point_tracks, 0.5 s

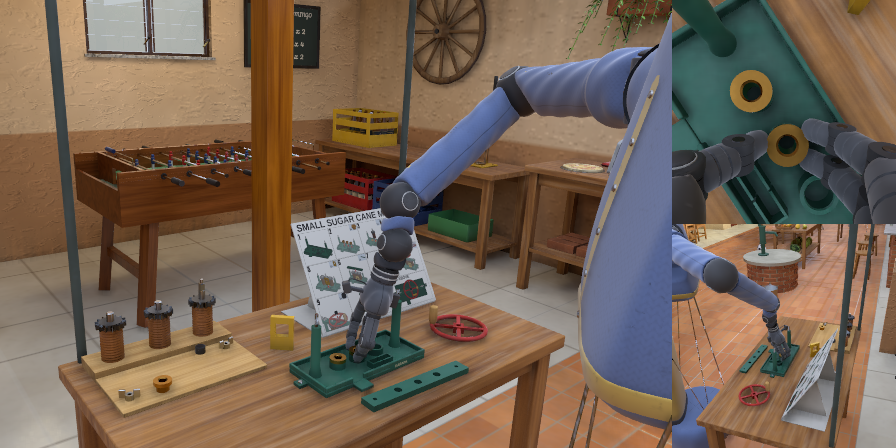R 51 288 1379, -30 92 26, -5 -28 96, 27, tips 0 -25 176, 15 25 178, -15 25 178. Base. Camera 685, 3 -96 -27
0: (373.6, 301.6, 1.349)
1: (358.2, 352.8, 1.357)
2: (356.4, 342.9, 1.402)
3: (0.000, -0.025, 0.176)
4: (0.015, 0.025, 0.178)
5: (-0.015, 0.025, 0.178)
base: (0.000, 0.000, 0.000)

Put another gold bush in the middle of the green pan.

0: (373.4, 301.5, 1.349)
1: (358.1, 353.2, 1.355)
2: (356.1, 342.3, 1.404)
3: (0.000, -0.028, 0.176)
4: (0.015, 0.028, 0.178)
5: (-0.015, 0.028, 0.178)
